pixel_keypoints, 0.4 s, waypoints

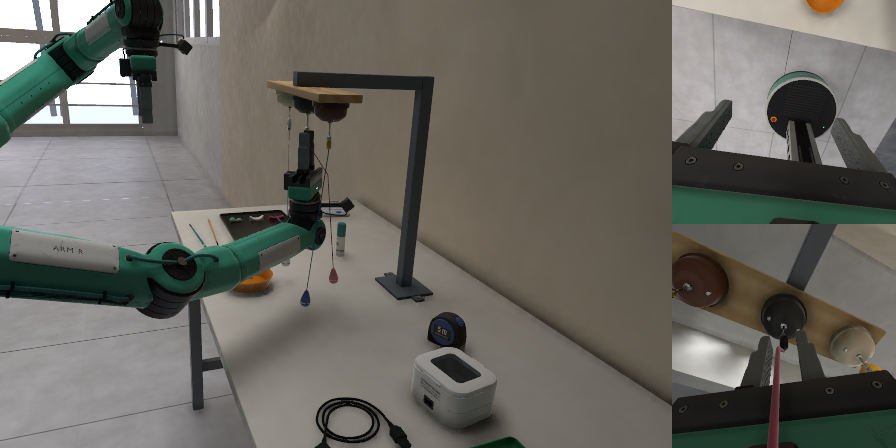R -61 -180 1062, 3 -95 -31, 21 -30 93, 27. L -412 -238 1110, -6 95 31, 39 31 -87, 110. Camera 548, 5 -95 -32

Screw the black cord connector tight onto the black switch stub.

R469453500468372503473368497 L307248500312341500308330500
